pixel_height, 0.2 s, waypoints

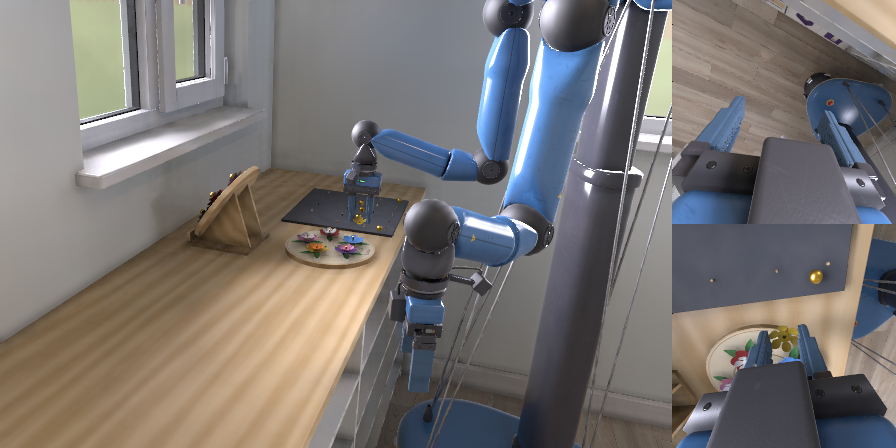R 98 542 1537, 0 100 1, 98 0 -19, 35. L 150 510 795, 0 100 0, 0 0 100, 94. Base. Camera 603, 2 35 94, 100 -6 0

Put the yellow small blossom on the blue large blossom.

R355222060499498500496 L413362092 B500500500
